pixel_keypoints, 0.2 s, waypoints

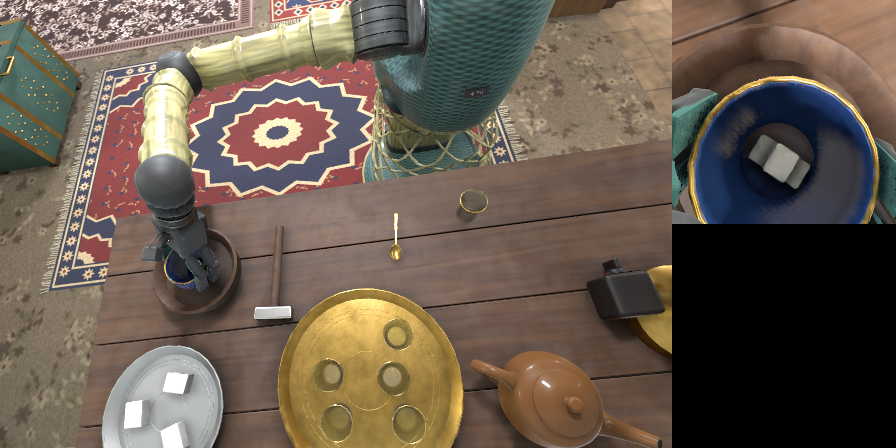R -306 91 685, -14 69 71, -81 -50 31, 94. Camera 1492, -12 -38 -92

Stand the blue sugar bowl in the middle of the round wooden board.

R345506504377589500335539506
